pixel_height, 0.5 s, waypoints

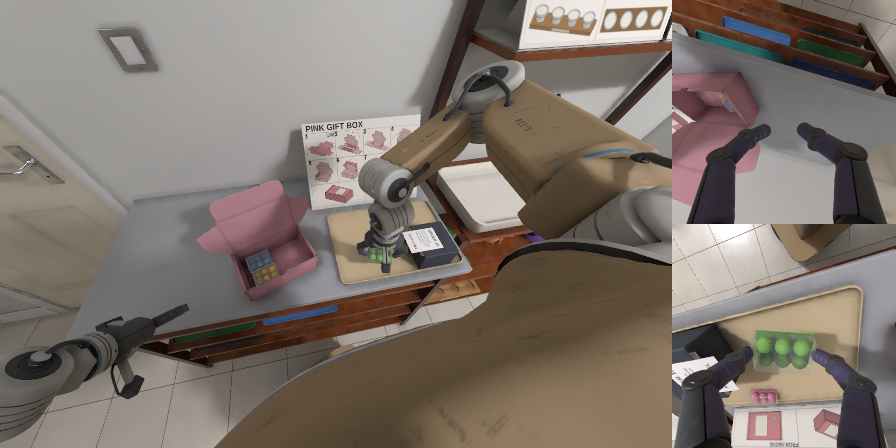R 126 554 328, 9 98 20, -99 6 11, 67, tips 0 -44 146, 0 40 147. L -354 498 142, -3 82 57, -89 24 -39, 30, tips 0 23 146, 0 -23 147. Base. Head -32 52. Camera 645, 0 79 62, 100 0 0

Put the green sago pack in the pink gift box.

R345241122501474497485t500512498i500483497 L169315147500500500501t500500500i500500500 B500500500 E500500
